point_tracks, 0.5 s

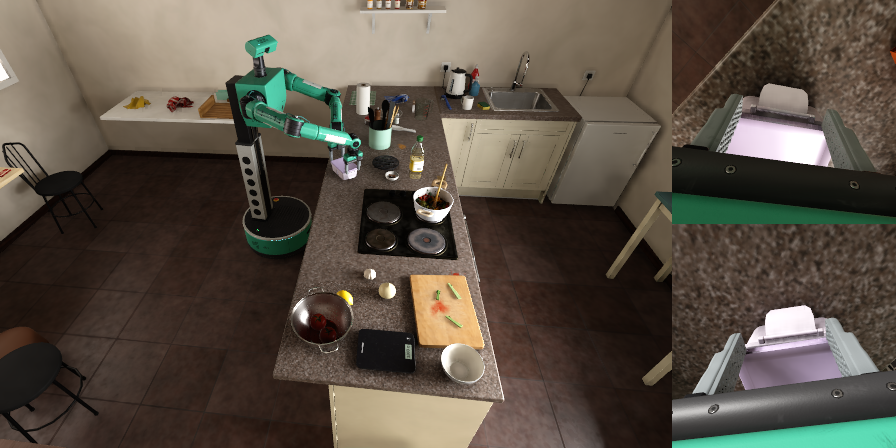R 103 -337 2272, 1 71 70, -86 36 -36, 75. L 7 -439 2395, 3 76 65, 86 -34 37, 75. Base. Camera 1305, -3 -76 -65
0: (352.0, 152.6, 2.188)
1: (358.0, 166.6, 2.289)
2: (345.1, 171.3, 2.255)
10: (335.6, 139.6, 2.317)
11: (342.2, 154.2, 2.412)
12: (329.8, 158.2, 2.377)
base: (0.000, 0.000, 0.000)

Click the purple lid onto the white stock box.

0: (351.7, 152.5, 2.192)
1: (357.1, 166.3, 2.296)
2: (344.4, 170.9, 2.261)
10: (336.0, 139.3, 2.314)
11: (342.9, 154.1, 2.408)
12: (330.6, 158.2, 2.373)
